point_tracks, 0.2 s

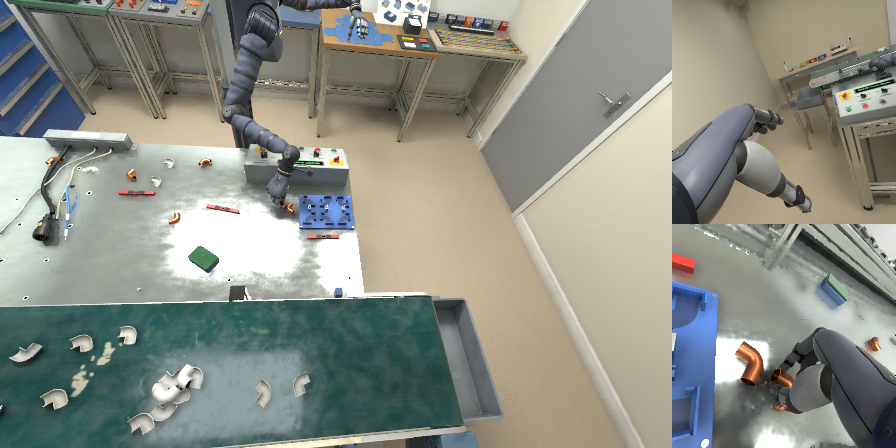R -242 -94 1226, -13 55 83, -47 70 -54, 8, tips 15 31 124, 15 64 126, 7 44 65, -10 42 57, -22 41 52. L 98 -1012 1515, -18 92 35, -46 -39 80, 96, tips 15 12 123, 21 -106 124, 4 -106 125, -13 -107 122, -28 -104 102. Base. Camera 1011, 13 -55 -83
0: (278.8, 183.5, 1.127)
1: (281.5, 199.5, 1.234)
2: (277.9, 203.7, 1.219)
3: (0.015, 0.031, 0.124)
4: (0.015, 0.064, 0.126)
5: (0.007, 0.044, 0.065)
6: (-0.010, 0.042, 0.057)
7: (-0.022, 0.041, 0.052)
10: (357.9, 9.6, 1.474)
11: (347.9, 37.4, 1.561)
12: (358.9, 34.4, 1.469)
13: (0.015, 0.012, 0.123)
14: (0.021, -0.106, 0.124)
15: (0.004, -0.106, 0.125)
16: (-0.013, -0.107, 0.122)
17: (-0.028, -0.104, 0.102)
base: (0.000, 0.000, 0.000)

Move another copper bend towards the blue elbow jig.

0: (278.8, 183.6, 1.128)
1: (281.7, 199.6, 1.235)
2: (277.8, 204.0, 1.219)
3: (0.014, 0.030, 0.124)
4: (0.015, 0.065, 0.126)
6: (-0.010, 0.042, 0.058)
7: (-0.021, 0.041, 0.053)
10: (357.9, 9.7, 1.474)
11: (347.9, 37.4, 1.561)
12: (358.9, 34.4, 1.469)
